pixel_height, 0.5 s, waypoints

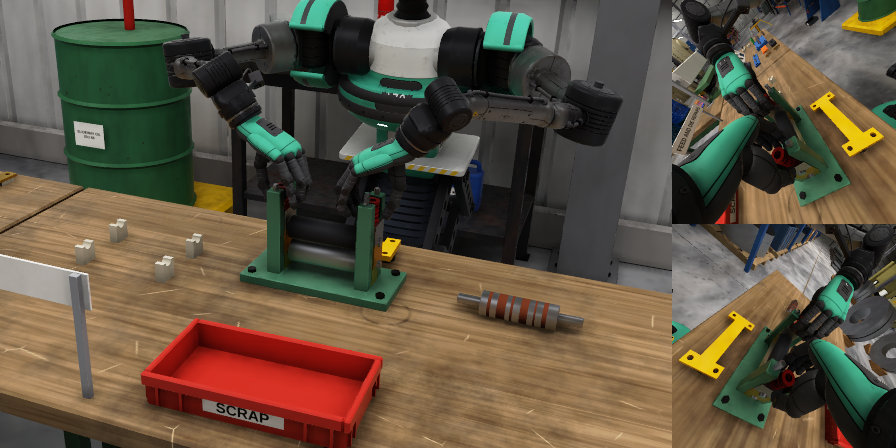R -75 492 1232, 1 100 -2, 93 -2 -36, 34, tips 15 24 124, 21 72 125, 4 73 126, -13 82 121, -27 87 110. L 77 491 1181, -1 100 4, 94 3 -34, 33, tips 13 -25 124, 21 -73 125, 4 -73 126, -13 -82 122, -28 -88 109. Base. Camera 637, 1 40 92, 100 -3 0

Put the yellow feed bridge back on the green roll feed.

R283146225500510497512t500493500i500505500m500505500r500500501l500502499 L377159226503490501512t501509500i500496500m500495500r501501500l500501500 B500500500
